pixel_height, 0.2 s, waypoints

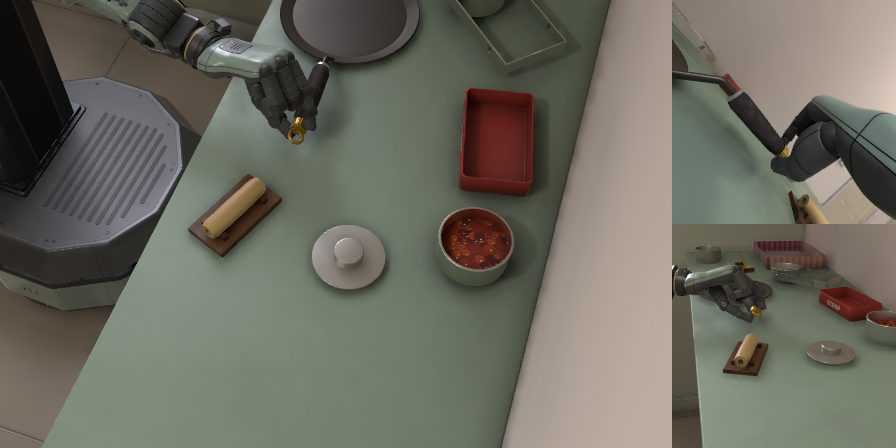R -55 1072 841, 49 65 -58, 70 -69 -19, 12, tips 20 34 149, 21 77 151, 8 54 76, -13 52 67. Camera 1122, 0 85 53, 100 0 0

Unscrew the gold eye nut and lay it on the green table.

R297122051510501537509t500494500i499507500m500498506r500497508
